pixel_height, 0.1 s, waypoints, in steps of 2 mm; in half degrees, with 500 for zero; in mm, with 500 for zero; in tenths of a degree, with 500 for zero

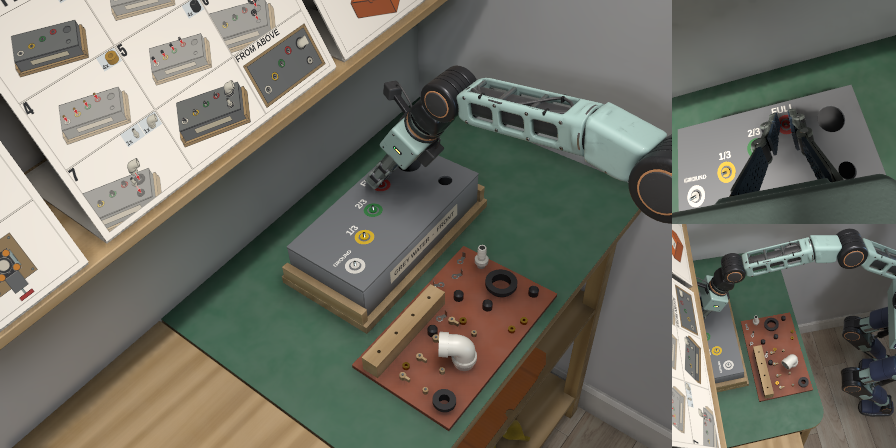R -11 952 1044, -41 85 34, 64 0 77, 18. Base. Camera 1871, -7 71 70, 100 10 0

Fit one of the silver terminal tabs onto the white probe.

R379173459501499500500 B500500500
